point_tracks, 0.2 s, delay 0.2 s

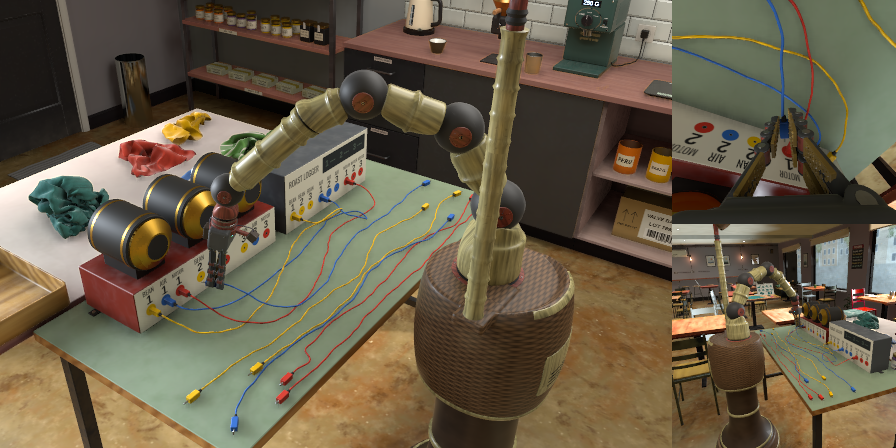R -318 147 1759, -19 83 52, -16 50 -85, 13. Base. Camera 1135, 1 -86 -51
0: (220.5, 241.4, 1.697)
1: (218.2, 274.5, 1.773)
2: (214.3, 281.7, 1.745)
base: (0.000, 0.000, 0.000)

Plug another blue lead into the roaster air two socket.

0: (230.0, 231.9, 1.751)
1: (228.6, 264.6, 1.827)
2: (224.5, 268.3, 1.812)
